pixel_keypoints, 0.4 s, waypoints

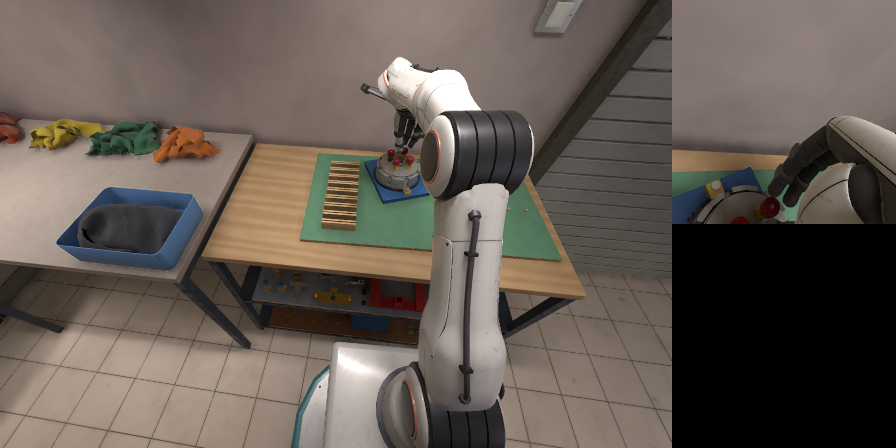R 235 -272 910, 3 61 79, 69 -59 43, 23, tips 21 44 176, 34 88 178, 9 89 178, -14 57 94, -31 56 84. Base. Head 5 52. Camera 1465, 0 -62 -79

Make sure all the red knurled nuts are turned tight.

R571336476564393473565379487t500500500i500500500m500500500r500500500l501500500 B500500500 E499500
